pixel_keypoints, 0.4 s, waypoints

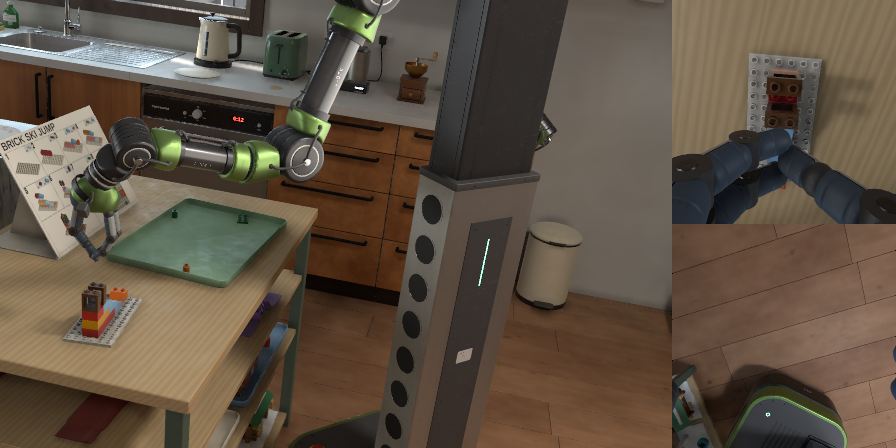R 522 -101 2304, -9 89 44, 92 25 -32, 126, tips 0 -75 146, 12 74 147, -12 74 147. L -464 51 1420, -11 92 38, -99 -14 3, 0, tips 0 5 145, 12 -5 146, -12 -4 146. Base. Camera 814, 12 -92 -38

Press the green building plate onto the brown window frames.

R672397500 L260452500227531501293545499t500565503i500438503m500434502 B500500500
